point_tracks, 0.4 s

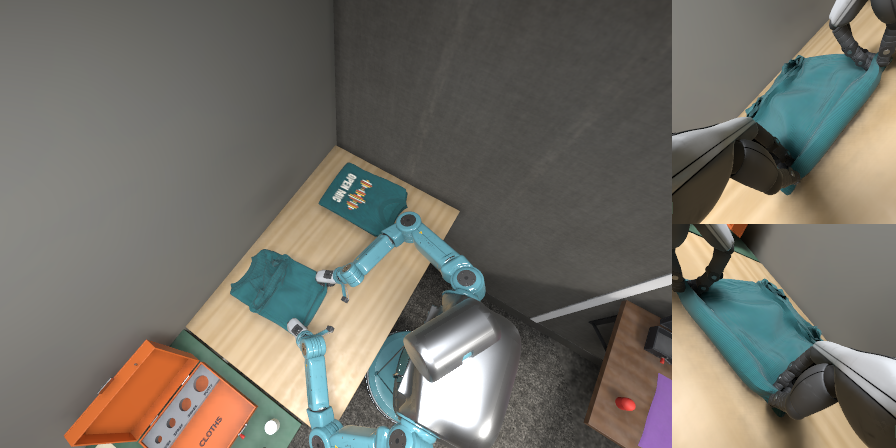R -42 249 1386, 1 42 91, -95 -28 15, 1, tips 17 37 124, 21 53 126, 4 52 125. L -143 418 1311, 1 42 91, 77 58 -28, 2, tips 17 -36 125, 21 -53 126, 8 -52 125. Base. Camera 1385, -2 -42 -91
0: (323.5, 274.5, 1.278)
1: (327.1, 283.4, 1.385)
2: (322.5, 281.8, 1.388)
3: (0.017, 0.037, 0.124)
4: (0.021, 0.053, 0.126)
5: (0.004, 0.052, 0.125)
10: (295.1, 324.7, 1.202)
11: (300.9, 330.9, 1.308)
12: (296.7, 327.1, 1.314)
13: (0.017, -0.036, 0.125)
14: (0.021, -0.053, 0.126)
15: (0.008, -0.052, 0.125)
base: (0.000, 0.000, 0.000)

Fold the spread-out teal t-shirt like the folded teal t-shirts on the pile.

0: (323.8, 274.1, 1.276)
1: (327.2, 282.9, 1.384)
2: (322.7, 281.4, 1.387)
3: (0.021, 0.078, 0.101)
4: (0.018, 0.024, 0.110)
5: (0.005, 0.039, 0.117)
10: (294.9, 324.5, 1.199)
11: (300.6, 330.6, 1.305)
12: (296.8, 327.2, 1.311)
13: (0.021, -0.078, 0.101)
14: (0.019, -0.026, 0.111)
15: (0.005, -0.038, 0.117)
